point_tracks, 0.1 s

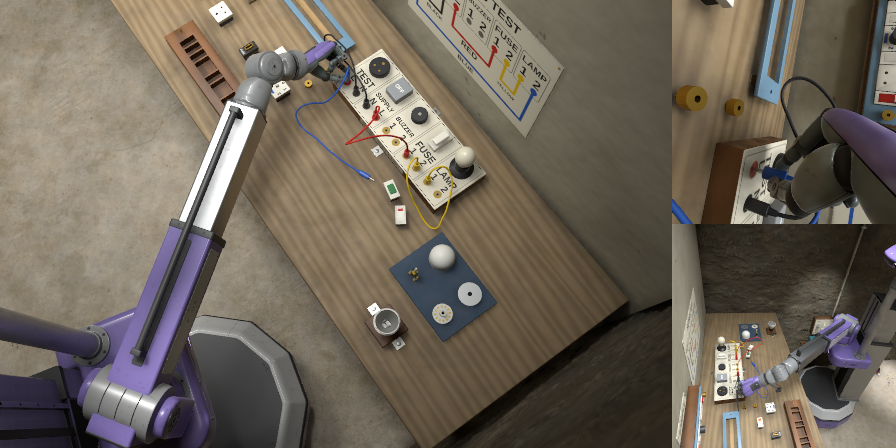R 19 -355 1488, 76 39 53, 26 -92 30, 0, tips 15 39 123, 16 62 122, 7 33 72, -8 29 65, -18 31 58. Base. Camera 1391, -6 -29 -96
0: (303.5, 46.6, 1.425)
1: (341.9, 77.2, 1.485)
2: (344.1, 70.1, 1.491)
3: (0.015, 0.039, 0.123)
4: (0.016, 0.062, 0.122)
5: (0.007, 0.033, 0.072)
6: (-0.008, 0.029, 0.065)
7: (-0.018, 0.031, 0.058)
base: (0.000, 0.000, 0.000)

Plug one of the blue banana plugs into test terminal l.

0: (304.0, 47.7, 1.429)
1: (342.3, 78.3, 1.489)
2: (344.5, 71.0, 1.495)
3: (0.017, 0.054, 0.117)
4: (0.017, 0.050, 0.120)
5: (0.007, 0.033, 0.073)
6: (-0.009, 0.029, 0.064)
7: (-0.017, 0.031, 0.059)
